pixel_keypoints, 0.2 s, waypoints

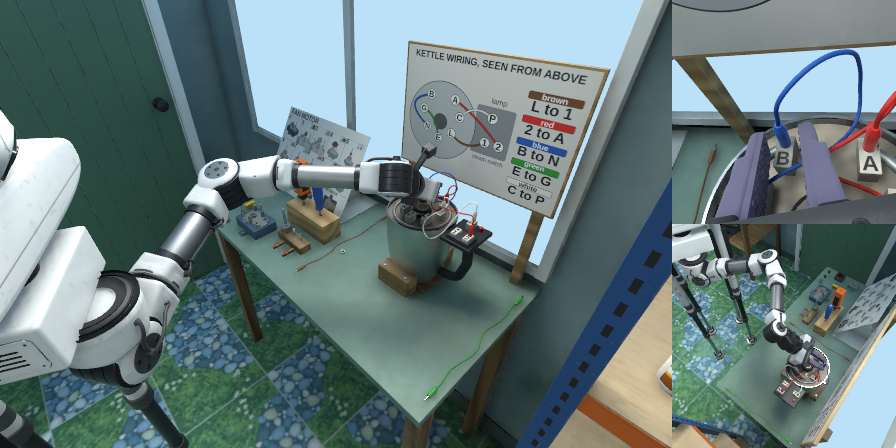R 226 -86 913, 48 1 87, 83 31 -46, 22. Base. Camera 726, -5 -80 -60

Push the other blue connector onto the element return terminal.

R567412419571430433590440427 B500500500
